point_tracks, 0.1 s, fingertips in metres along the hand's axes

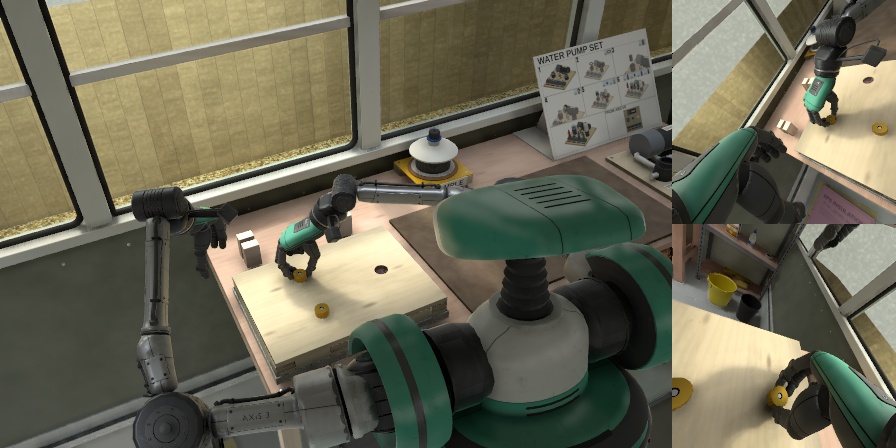R -78 104 1327, 5 80 60, -100 1 7, 19, tips 13 30 123, 24 66 124, 6 62 123, -9 40 62, -21 40 56. L -230 61 1134, 5 79 61, -16 61 -78, 70, tips 15 -4 124, 21 -89 126, 4 -90 125, -13 -90 122, -28 -92 108. Base. Camera 950, -6 -79 -60
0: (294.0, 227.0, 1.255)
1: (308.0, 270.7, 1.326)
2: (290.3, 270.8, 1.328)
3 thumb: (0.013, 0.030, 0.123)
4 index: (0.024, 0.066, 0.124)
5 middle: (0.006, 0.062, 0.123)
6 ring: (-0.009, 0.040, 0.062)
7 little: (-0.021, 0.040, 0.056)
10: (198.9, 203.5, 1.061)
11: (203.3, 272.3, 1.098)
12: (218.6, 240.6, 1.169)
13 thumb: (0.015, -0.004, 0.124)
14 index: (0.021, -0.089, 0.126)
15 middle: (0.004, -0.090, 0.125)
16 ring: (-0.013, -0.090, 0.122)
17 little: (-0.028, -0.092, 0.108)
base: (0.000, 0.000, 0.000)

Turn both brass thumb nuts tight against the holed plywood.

0: (293.2, 226.9, 1.254)
1: (303.2, 271.3, 1.324)
2: (292.8, 269.8, 1.330)
3 thumb: (0.021, 0.070, 0.103)
4 index: (0.020, 0.045, 0.117)
5 middle: (0.006, 0.047, 0.117)
6 ring: (-0.009, 0.040, 0.059)
7 little: (-0.021, 0.039, 0.054)
10: (198.4, 203.7, 1.061)
11: (202.9, 272.6, 1.098)
12: (218.2, 240.8, 1.169)
15 middle: (0.004, -0.090, 0.126)
base: (0.000, 0.000, 0.001)
